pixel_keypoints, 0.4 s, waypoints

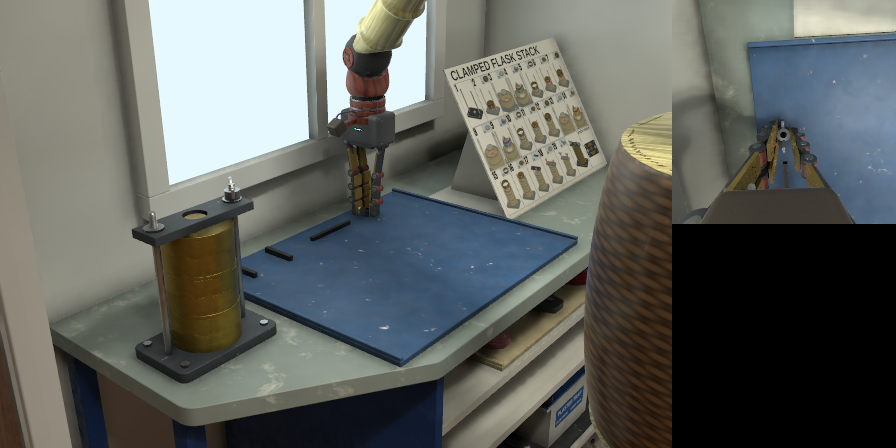R 60 -37 1483, 2 92 39, 74 25 -62, 18. Base. Camera 568, -3 -92 -38

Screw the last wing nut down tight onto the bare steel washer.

R500316409496416407506419417 B500500500
